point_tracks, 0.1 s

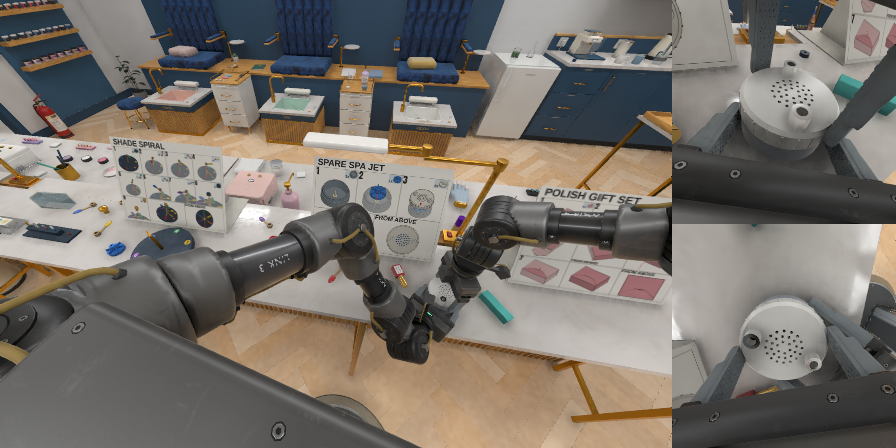R 309 188 664, 0 67 75, 2 75 -67, 92. L 299 219 683, 66 -26 71, 71 53 -47, 90. Base. Head 20 48. Camera 670, 0 -67 -74
0: (462.4, 267.4, 0.574)
1: (439.0, 272.2, 0.701)
2: (452.3, 309.6, 0.626)
10: (422.0, 321.7, 0.598)
11: (456.5, 312.2, 0.657)
12: (421.7, 286.3, 0.709)
base: (0.000, 0.000, 0.000)
head: (0.350, 0.838)

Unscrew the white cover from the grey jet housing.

0: (462.5, 267.6, 0.573)
1: (432.7, 276.1, 0.691)
2: (459.4, 305.1, 0.634)
10: (422.0, 321.5, 0.598)
11: (454.7, 310.7, 0.660)
12: (423.4, 287.4, 0.706)
